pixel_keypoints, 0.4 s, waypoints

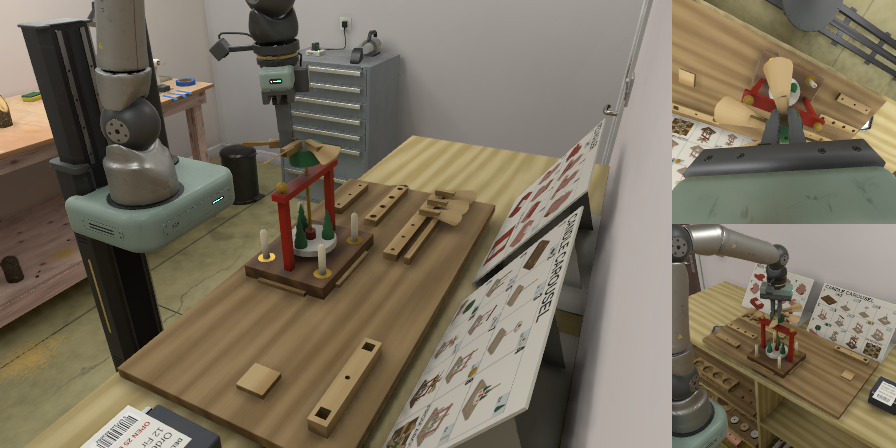R -81 -141 821, 6 86 50, -1 -50 87, 10. Base. Camera 1381, -1 -88 -48

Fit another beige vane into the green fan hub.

R448256495451376487453362503 B500500500
